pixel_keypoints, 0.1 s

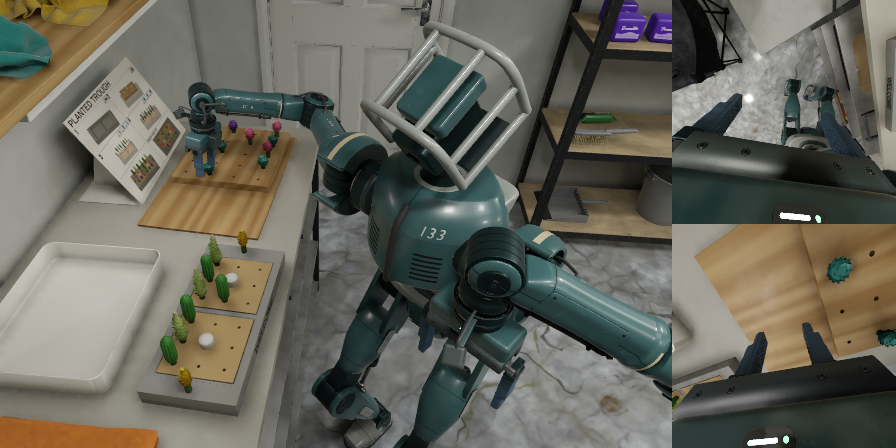R -360 -157 1418, -11 76 64, 33 -58 74, 50. L 170 198 701, -2 75 66, -70 -48 53, 110. Base. Camera 960, 2 -75 -66

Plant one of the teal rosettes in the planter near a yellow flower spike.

R365349529361413531377395527 L640630500 B500500500
